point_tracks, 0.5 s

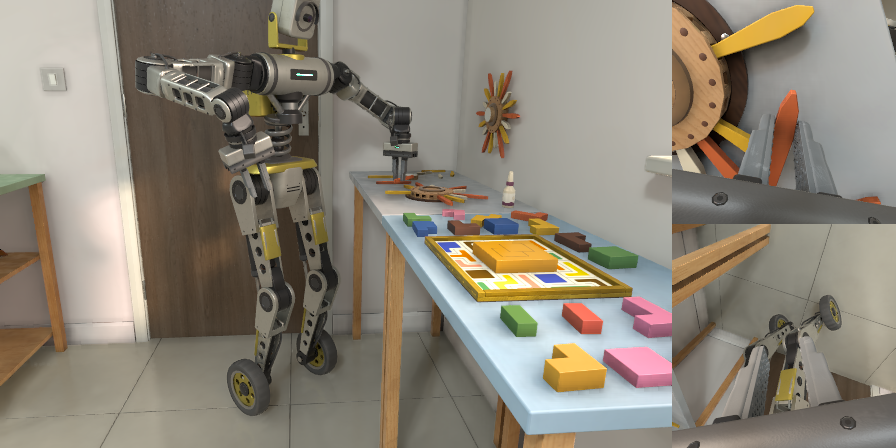R -181 -85 1114, 20 80 57, -82 45 -35, 28. L 221 -163 1646, 0 97 26, -81 -15 57, 18. Base. Camera 1145, 0 -97 -26
0: (242.9, 141.8, 1.046)
1: (267.5, 183.0, 1.122)
2: (249.8, 191.6, 1.105)
10: (399.6, 141.6, 1.615)
11: (393.5, 175.7, 1.656)
12: (403.1, 176.8, 1.635)
base: (0.000, 0.000, 0.000)

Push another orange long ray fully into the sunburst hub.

0: (242.7, 141.8, 1.046)
1: (267.4, 183.0, 1.122)
2: (249.7, 191.6, 1.105)
10: (396.2, 145.4, 1.495)
11: (390.8, 182.0, 1.538)
12: (399.0, 183.4, 1.514)
